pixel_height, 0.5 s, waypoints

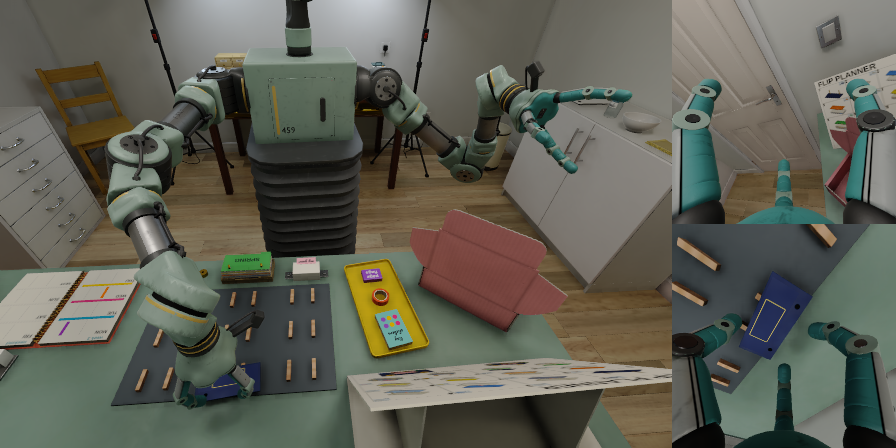R -198 573 240, 0 100 0, 18 0 -98, 77, tips 0 -60 146, 34 20 147, -34 20 147. L 442 233 534, 29 7 -96, -95 -7 -29, 142, tips 0 82 147, 71 -41 147, -71 -41 147. Base. Camera 627, 1 64 77, 100 -1 0

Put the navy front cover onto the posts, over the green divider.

R226391018500500500501t500500500i500500500m500500500 L577135394 B500500500
